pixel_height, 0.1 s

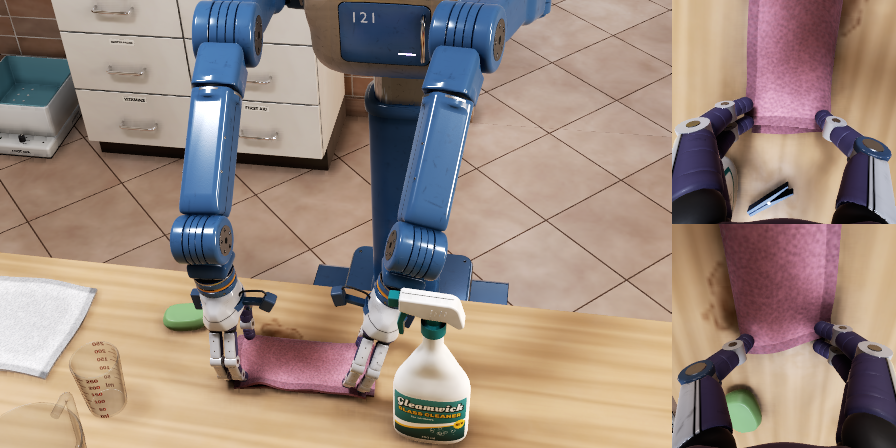R -197 1093 964, 12 99 -1, -18 1 -98, 66, tips 0 -43 145, 12 41 146, -12 41 146. L -15 1083 930, -35 94 -1, 13 6 99, 69, tips 0 44 145, 12 -42 147, -12 -42 146. Camera 1113, -3 66 75, 100 5 0

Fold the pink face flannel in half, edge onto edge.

R241351017501500500501t500500501i500502501m500500500 L350354041501498506499t500499500i500499500m500501500
